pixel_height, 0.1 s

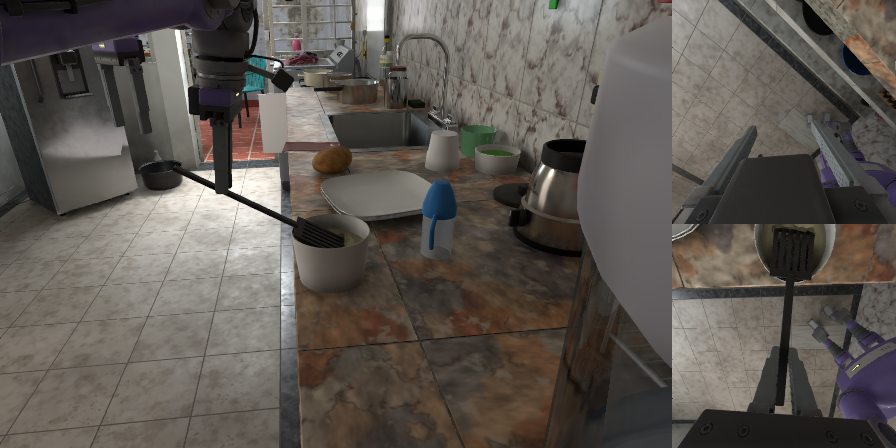R -168 224 613, -11 99 0, -1 0 -100, 13. L -362 173 784, 0 100 0, 78 0 -63, 80. Camera 383, -1 43 90, 100 2 0

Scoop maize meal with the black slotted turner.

R227184155500500499487 L130122210
